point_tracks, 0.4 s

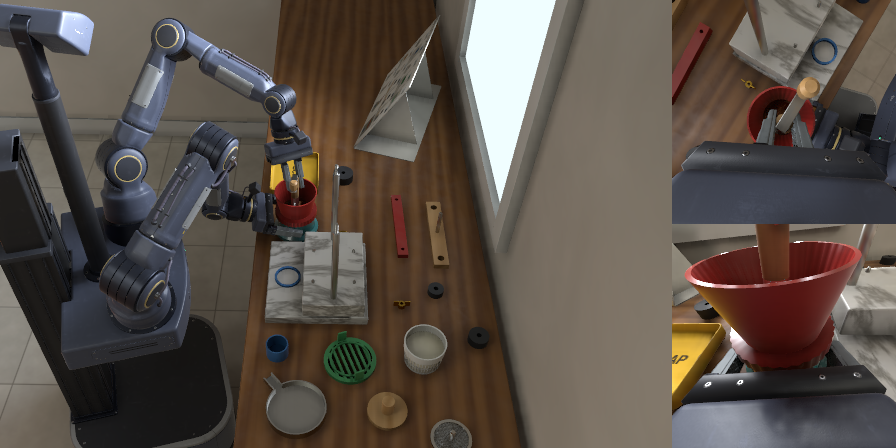R -109 -14 1902, 92 18 34, 12 72 -69, 99. L -106 -102 1805, 15 90 40, -90 29 -32, 21. Base. Camera 1396, 3 -69 -72
0: (252.7, 209.7, 1.861)
1: (293.4, 202.5, 1.943)
2: (296.9, 233.7, 1.861)
10: (285.8, 139.4, 1.757)
11: (286.8, 185.7, 1.799)
12: (301.3, 181.4, 1.812)
base: (0.000, 0.000, 0.000)

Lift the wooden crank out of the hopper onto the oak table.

0: (252.6, 209.9, 1.861)
1: (293.6, 204.3, 1.938)
2: (296.7, 231.8, 1.866)
10: (293.1, 113.4, 1.716)
11: (300.3, 159.9, 1.763)
12: (307.1, 157.2, 1.771)
